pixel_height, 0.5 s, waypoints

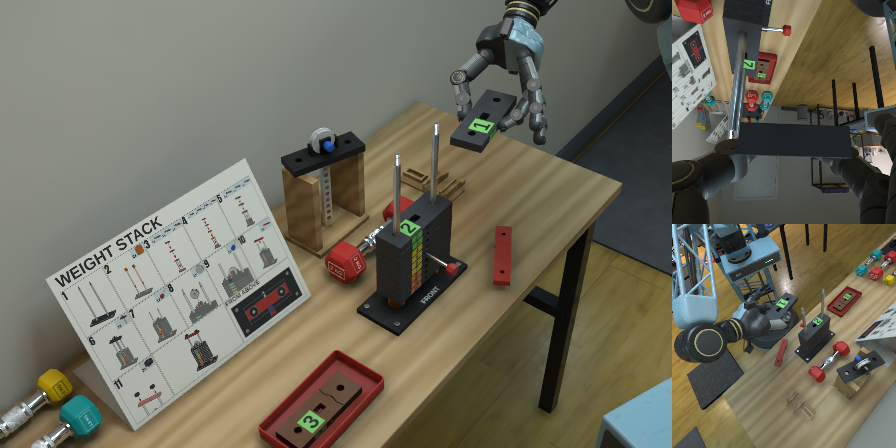R 220 819 1210, -39 56 -73, 88 -2 -48, 47, tips 0 -35 175, 30 95 176, 0 36 177, -30 95 177. Camera 1186, -3 66 75, 100 4 0

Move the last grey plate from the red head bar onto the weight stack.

R440105411499518500486t500530489i500500500m500456482r500500500
